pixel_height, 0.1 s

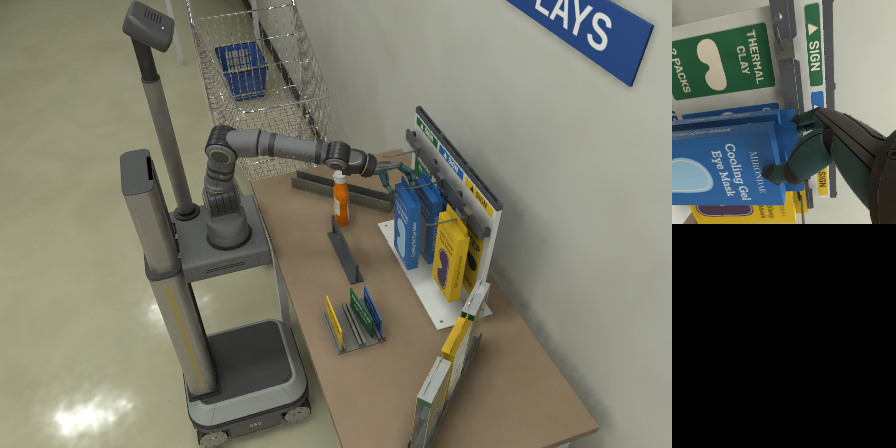R 163 1012 1231, 53 76 -36, 80 -32 50, 42, tips 13 12 104, 20 67 106, 5 66 105. Base. Camera 1344, -2 68 73, 100 3 0

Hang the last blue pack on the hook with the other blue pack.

R402187337504487481501t500500500i500500500m500500500 B500500500
